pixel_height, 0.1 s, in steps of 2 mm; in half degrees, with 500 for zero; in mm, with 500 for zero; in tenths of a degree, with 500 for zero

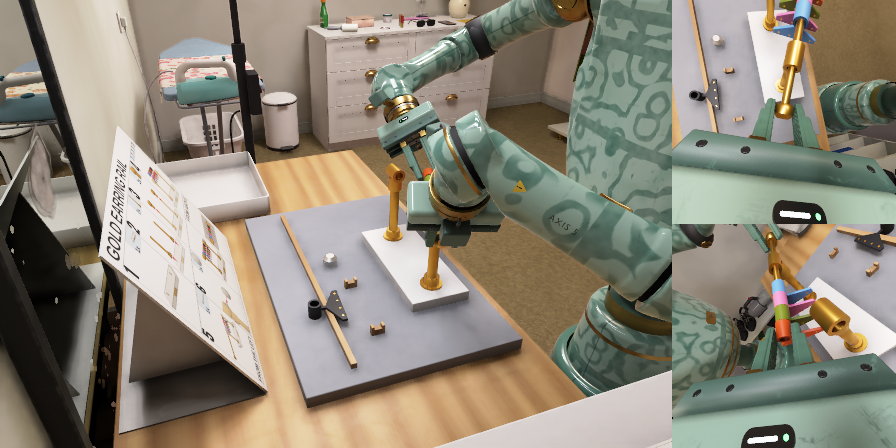R 154 372 806, 24 49 -84, -86 51 5, 20. L 141 372 587, 4 82 57, 100 0 -7, 24. Base. Camera 1387, -1 51 86, 100 2 0

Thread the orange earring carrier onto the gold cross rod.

R427175508500500500495 L442237508500500500490 B500500500
